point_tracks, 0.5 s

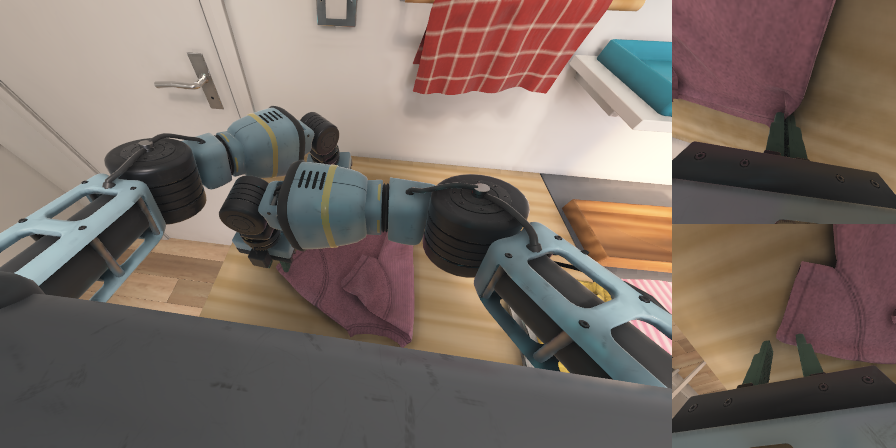R -133 91 546, 1 58 82, 97 18 -14, 33. L 2 -113 710, 20 40 89, -97 -3 23, 3. Base. Head 8 55. Camera 534, 0 -57 -82
0: (262.9, 234.9, 0.448)
1: (265.4, 260.7, 0.550)
2: (287.5, 265.5, 0.542)
10: (326.4, 158.6, 0.603)
11: (332.0, 184.6, 0.713)
12: (339.5, 184.6, 0.707)
base: (0.000, 0.000, 0.000)
head: (0.139, 0.959)

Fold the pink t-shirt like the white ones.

0: (273.8, 237.0, 0.446)
1: (274.8, 262.6, 0.548)
2: (297.1, 267.3, 0.540)
10: (335.1, 159.9, 0.600)
11: (338.9, 185.8, 0.710)
12: (347.4, 185.8, 0.705)
base: (0.001, 0.023, -0.003)
